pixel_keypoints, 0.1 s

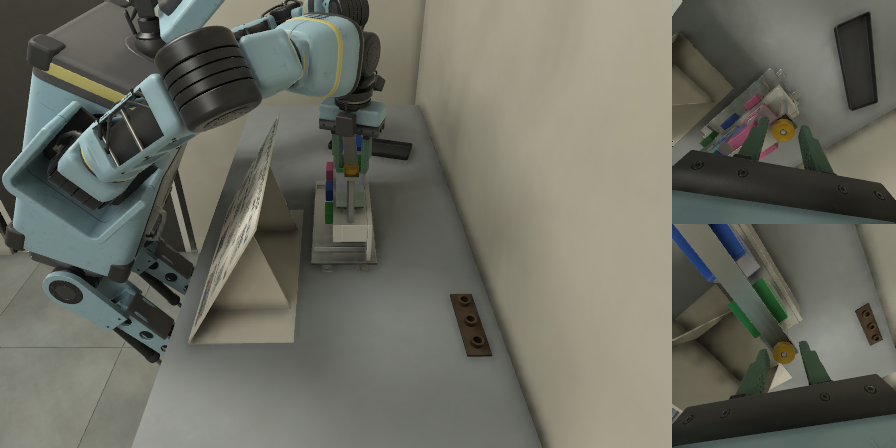R 30 -116 889, 1 80 60, 94 20 -28, 42. L 28 -295 1135, 0 80 60, 79 -38 49, 43. Base. Camera 690, 0 -80 -60

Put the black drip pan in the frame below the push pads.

R515317498 L511241498 B500500500
